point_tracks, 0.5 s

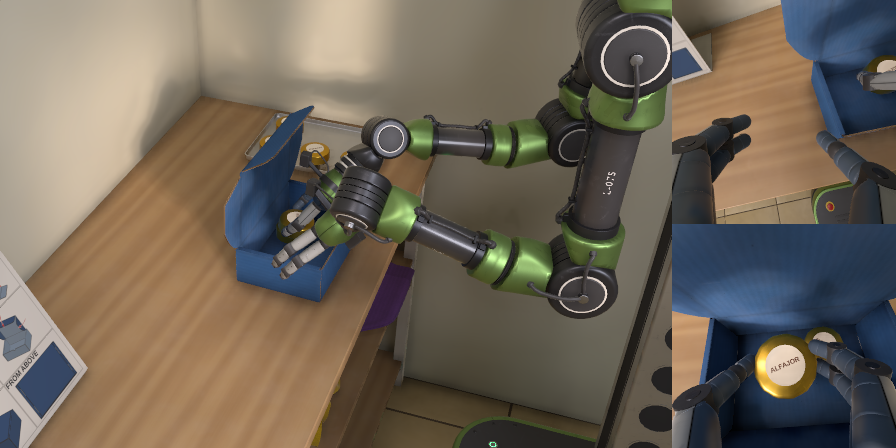R -75 -8 1713, -61 48 62, 35 -54 76, 56, tips 0 -36 145, 12 34 146, -12 38 147. L -60 56 1511, -61 50 62, 56 -28 78, 71, tips 0 45 145, 12 -44 147, -12 -44 146. Base. Camera 1094, 4 -81 -59
0: (334.4, 185.9, 1.638)
1: (287.2, 229.5, 1.684)
2: (302.6, 207.8, 1.742)
3: (0.000, -0.036, 0.145)
4: (0.012, 0.034, 0.146)
5: (-0.012, 0.038, 0.147)
10: (343.1, 220.2, 1.437)
11: (314.6, 248.6, 1.546)
12: (282.0, 265.7, 1.475)
13: (0.000, 0.045, 0.145)
14: (0.012, -0.044, 0.147)
15: (-0.012, -0.044, 0.146)
base: (0.000, 0.000, 0.000)

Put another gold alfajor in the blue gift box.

0: (310.9, 213.3, 1.676)
1: (270.2, 256.1, 1.729)
2: (282.7, 238.4, 1.775)
3: (0.000, -0.025, 0.143)
4: (0.012, 0.027, 0.145)
5: (-0.012, 0.027, 0.145)
10: (342.7, 220.2, 1.437)
11: (314.4, 248.7, 1.547)
12: (281.7, 265.8, 1.475)
